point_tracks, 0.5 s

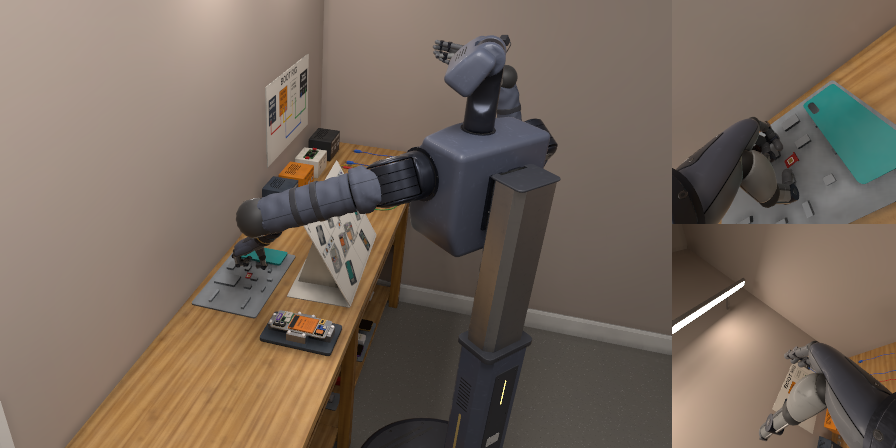R 312 -528 1951, -98 -18 2, 11 -54 84, 96, tips 15 -12 123, 21 106 124, 4 106 125, -13 107 122, -28 104 102. L -259 135 1953, 2 86 52, 96 13 -26, 18, tips 17 -23 107, 17 -69 108, 6 -44 74, -10 -40 66, -21 -39 60. Base. Camera 1135, 4 -87 -50
0: (476.8, 55.9, 1.949)
1: (438.3, 55.1, 1.902)
2: (437.3, 43.3, 1.999)
3: (0.015, -0.012, 0.123)
4: (0.021, 0.106, 0.124)
5: (0.004, 0.106, 0.125)
6: (-0.013, 0.107, 0.122)
7: (-0.028, 0.104, 0.102)
10: (246.0, 234.0, 1.891)
11: (255.6, 268.3, 1.948)
12: (244.0, 266.4, 1.958)
13: (0.017, -0.023, 0.107)
14: (0.017, -0.069, 0.108)
15: (0.006, -0.044, 0.074)
16: (-0.010, -0.040, 0.066)
17: (-0.021, -0.039, 0.060)
base: (0.000, 0.000, 0.000)

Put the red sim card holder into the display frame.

0: (476.7, 55.9, 1.949)
1: (438.2, 55.2, 1.902)
2: (437.3, 43.3, 1.999)
10: (246.4, 237.0, 1.893)
11: (252.9, 270.4, 1.956)
12: (242.4, 268.3, 1.962)
13: (0.017, -0.026, 0.107)
14: (0.017, -0.068, 0.108)
15: (0.006, -0.044, 0.075)
17: (-0.021, -0.039, 0.058)
